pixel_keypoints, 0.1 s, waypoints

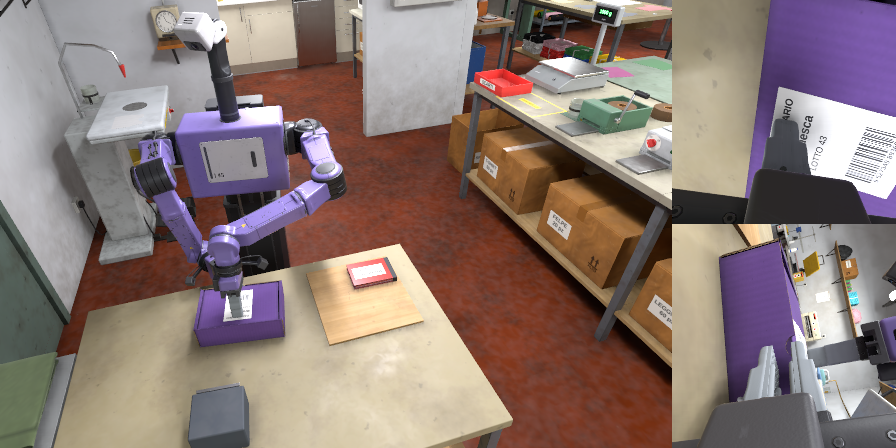R -302 181 1298, 73 43 -53, -4 -75 -66, 14. L -271 242 1170, 8 93 36, -10 -35 93, 0. Base. Camera 962, -4 -80 -59

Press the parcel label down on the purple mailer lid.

R378559498402595500399581495 L395566519401620518401626519
